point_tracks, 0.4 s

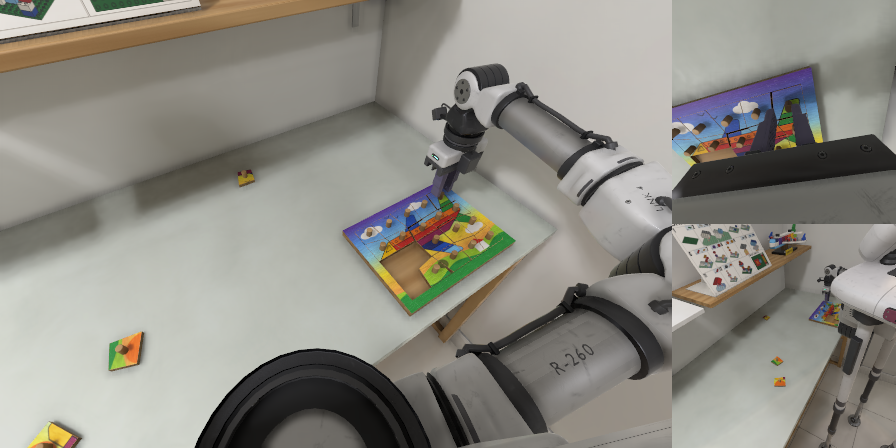R 236 -80 653, 0 63 77, 87 -39 32, 23. Base. Camera 507, 0 -63 -77
0: (458.7, 140.9, 0.560)
1: (433.9, 190.3, 0.646)
2: (448.3, 183.6, 0.659)
base: (0.000, 0.000, 0.000)

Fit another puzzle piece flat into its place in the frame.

0: (429.4, 144.9, 0.520)
1: (407.1, 196.9, 0.606)
2: (423.0, 189.6, 0.620)
